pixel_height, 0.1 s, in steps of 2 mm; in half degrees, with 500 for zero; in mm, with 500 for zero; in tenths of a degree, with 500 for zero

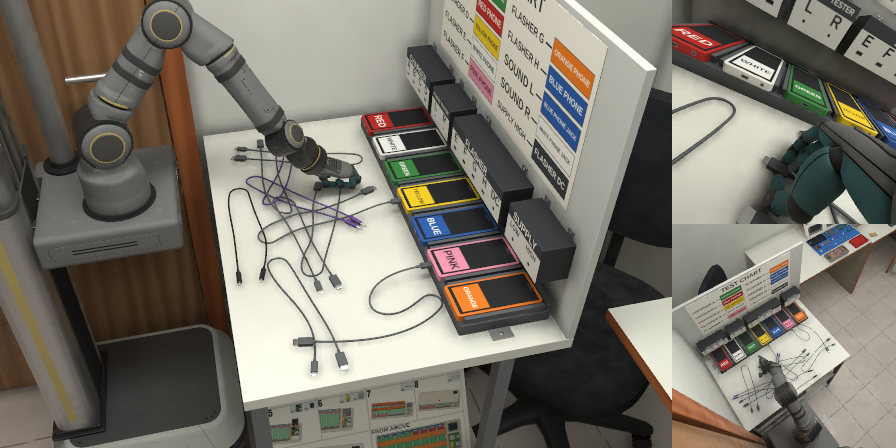R -4 963 1253, 2 95 31, 100 0 -6, 7, tips 15 25 90, 15 54 91, 5 37 63. Base. Camera 1760, -1 65 76, 100 1 0

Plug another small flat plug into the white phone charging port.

R339187398500500500495t500504501i500495501m500500500 B500500500
